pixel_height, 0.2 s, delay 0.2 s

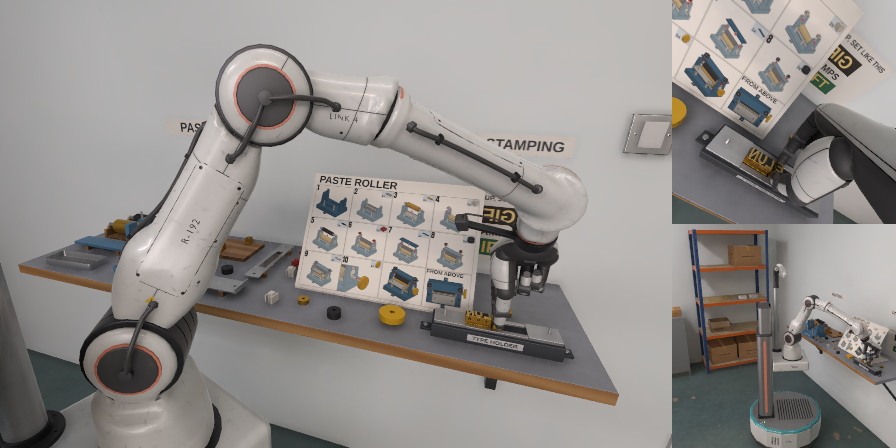R 329 392 616, -1 100 -8, 33 8 94, 4, tips 21 48 176, 22 82 178, 9 64 89, -14 61 80, -31 59 72. Base. Camera 452, 1 33 95, 100 -2 0

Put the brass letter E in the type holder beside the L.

R496313058512500496496t501514496i502486495m500500500r500500500l501500500 B500500500
